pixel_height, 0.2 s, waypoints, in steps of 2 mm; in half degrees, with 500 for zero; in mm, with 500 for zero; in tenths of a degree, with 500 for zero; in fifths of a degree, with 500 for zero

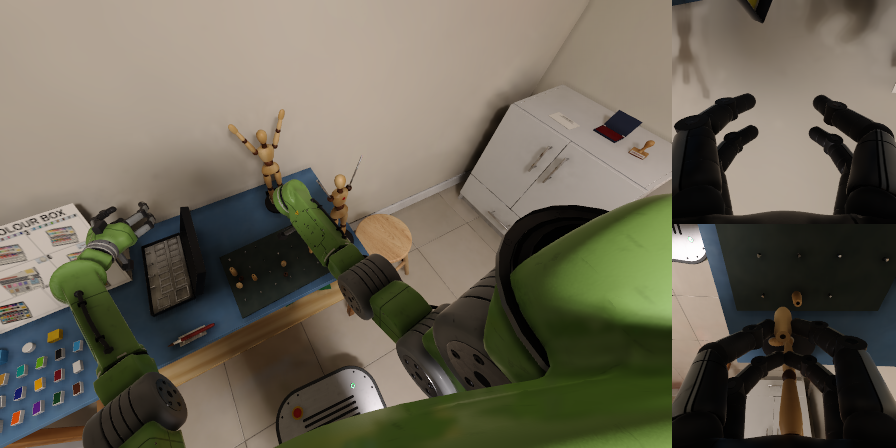R -67 780 464, 16 98 10, -53 0 85, 12, tips 18 -14 146, 18 13 146, -18 6 143, -18 -6 143. L -552 595 433, -20 34 92, -98 1 -22, 56, tips 19 36 147, 18 -36 147, -18 -36 146, -18 36 146. Base. Head -23 56. Camera 1637, 0 83 56, 100 -1 0

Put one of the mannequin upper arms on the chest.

R315239429500500500488t500511495i500484494m500493497r500507497 L131212522500501501501t500500500i500500500m500500500r500501500 B500499500 E497501
